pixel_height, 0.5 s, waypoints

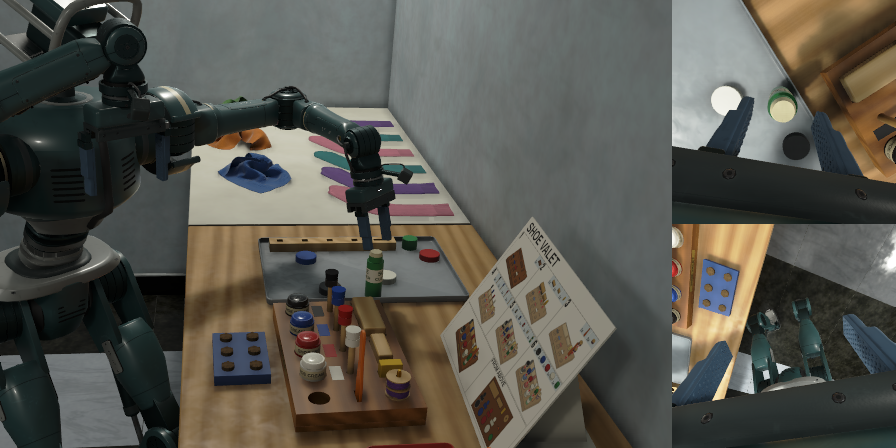R -294 461 1233, 0 100 0, -75 0 -66, 110. L 126 722 1648, 21 97 -15, -60 0 -80, 58. Base. Camera 859, 2 39 92, 100 -5 0

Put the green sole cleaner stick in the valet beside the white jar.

R127178399 L374264077501499501501 B500500500
